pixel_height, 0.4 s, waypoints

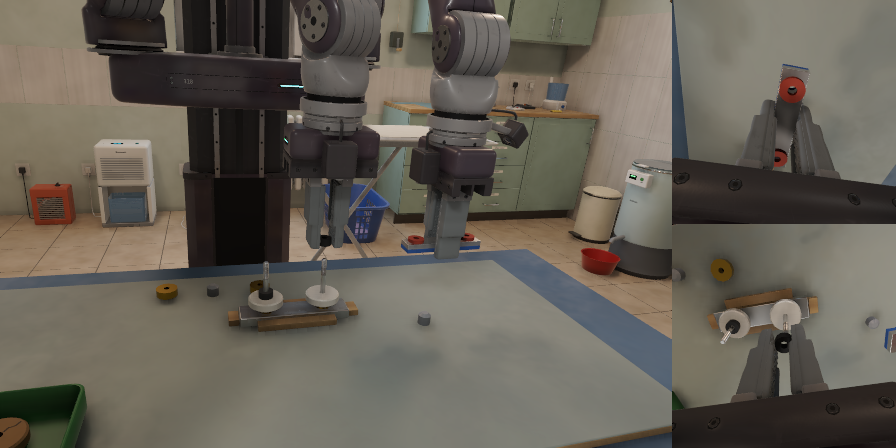R -1 194 498, -1 100 1, 96 1 27, 16. L 140 206 519, 0 100 0, 27 0 -96, 19. Base. Camera 308, 2 34 94, 100 -6 0

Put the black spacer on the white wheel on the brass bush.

R326241108499500500484 L440242103500500500481 B500500500
